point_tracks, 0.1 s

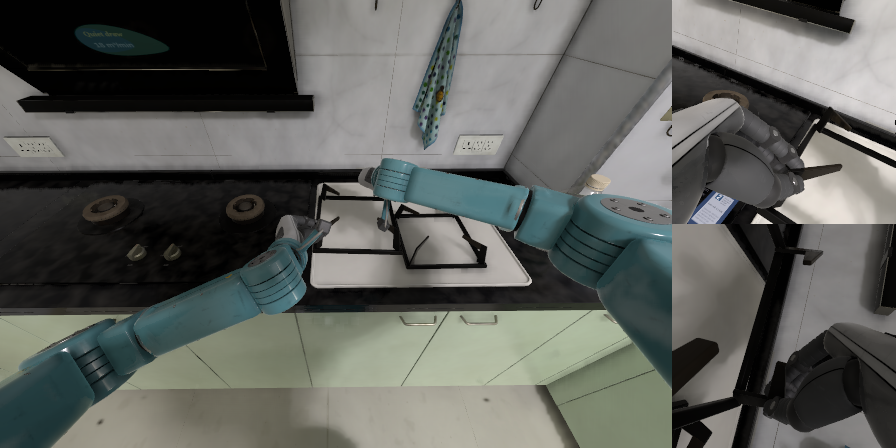R 130 -95 655, 54 10 83, -70 -49 52, 0, tips 15 39 124, 23 54 126, 6 53 126. L -36 16 537, 58 3 81, 70 49 -52, 0, tips 15 -39 124, 24 -54 126, 6 -55 125. Base. Head 0 43. Camera 517, 0 -73 -68
0: (363.9, 175.6, 0.555)
1: (387.0, 189.0, 0.650)
2: (381.0, 185.8, 0.660)
3: (0.015, 0.039, 0.124)
4: (0.023, 0.054, 0.126)
5: (0.006, 0.053, 0.126)
10: (275.7, 229.8, 0.440)
11: (321.6, 232.5, 0.532)
12: (315.5, 227.8, 0.542)
13: (0.015, -0.039, 0.124)
14: (0.024, -0.054, 0.126)
15: (0.006, -0.055, 0.125)
base: (0.000, 0.000, 0.000)
head: (0.001, 0.751)

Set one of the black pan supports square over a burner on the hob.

0: (364.2, 172.5, 0.550)
1: (387.6, 186.5, 0.644)
2: (381.3, 183.3, 0.655)
3: (0.016, 0.052, 0.120)
4: (0.022, 0.049, 0.123)
5: (0.005, 0.047, 0.123)
10: (275.0, 227.0, 0.435)
11: (321.4, 230.2, 0.527)
12: (315.3, 225.5, 0.538)
13: (0.016, -0.052, 0.120)
14: (0.023, -0.047, 0.123)
15: (0.006, -0.049, 0.123)
